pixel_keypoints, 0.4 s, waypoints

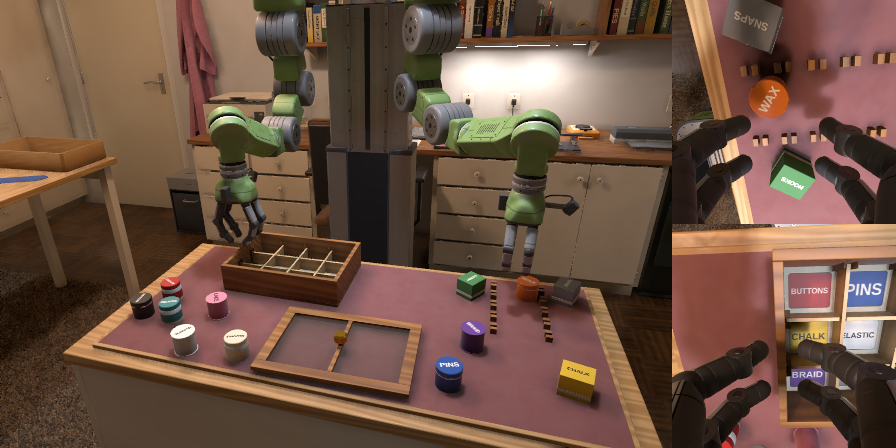R -221 28 1077, 3 92 40, 95 10 -30, 22, tips 18 -19 146, 18 19 146, -18 19 146, -18 -19 146. L 367 71 928, 3 91 41, -40 39 -83, 54, tips 18 35 146, 18 -34 146, -18 -35 146, -18 35 146. Base. Camera 1374, -3 -92 -40

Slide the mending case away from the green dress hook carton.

R400444500397515501416518499t500500500i500500500m500500500r500500500 L754480480736576484749553477t500500500i500500500m500500500r500500500 B500500500
